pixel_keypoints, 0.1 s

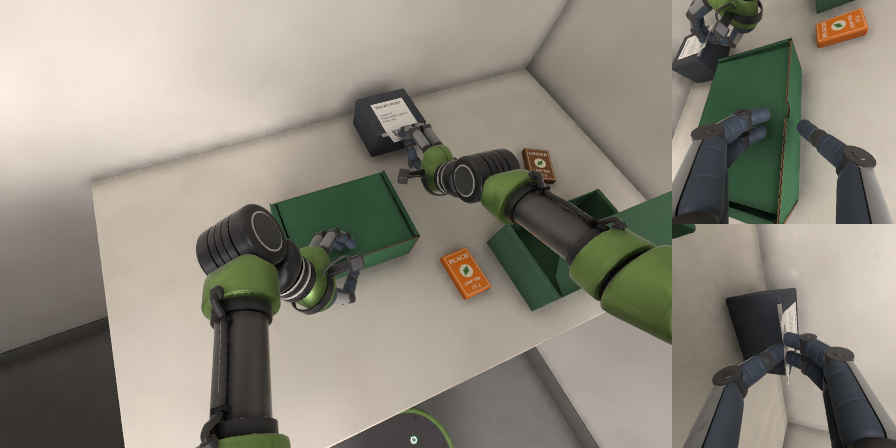R 148 -179 738, -36 -69 63, -2 -67 -74, 0, tips 0 -4 144, 12 7 146, -12 7 146. L 21 60 596, 46 -14 88, 31 95 -1, 31, tips 0 23 145, 12 -23 146, -12 -26 146. Base. Camera 636, 6 -47 -88

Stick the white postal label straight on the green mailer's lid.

R607430483574383485575371485t500526482i500475486m500476486 L474584504516575503508536504t500499500i500500500m500507499 B500500500
